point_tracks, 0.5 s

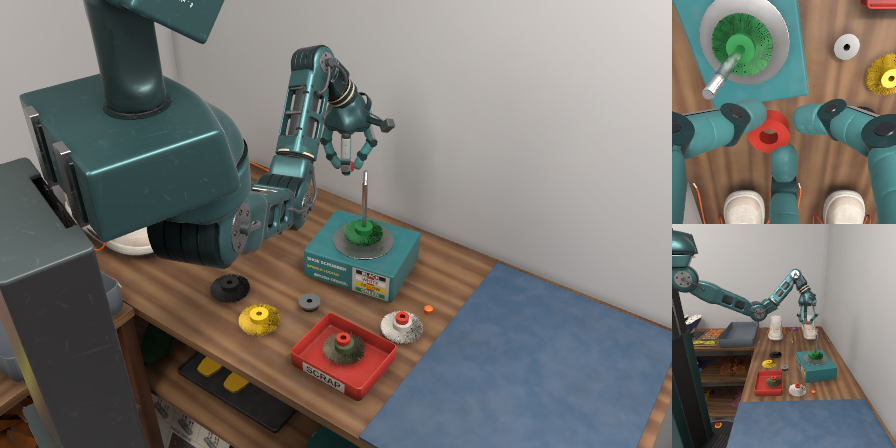R 23 -120 1402, 0 80 60, -91 25 -34, 23, tips 0 -22 152, 13 8 150, -19 11 152. Base. Camera 1839, 0 -80 -60
0: (346.9, 111.5, 1.330)
1: (355.8, 162.0, 1.409)
2: (336.7, 166.7, 1.394)
3: (0.000, -0.022, 0.152)
4: (0.013, 0.008, 0.150)
5: (-0.019, 0.011, 0.152)
base: (0.000, 0.000, 0.000)

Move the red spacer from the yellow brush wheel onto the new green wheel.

0: (366.2, 109.7, 1.363)
1: (370.7, 159.8, 1.439)
2: (358.4, 162.6, 1.431)
3: (0.000, -0.018, 0.151)
5: (-0.014, 0.008, 0.150)
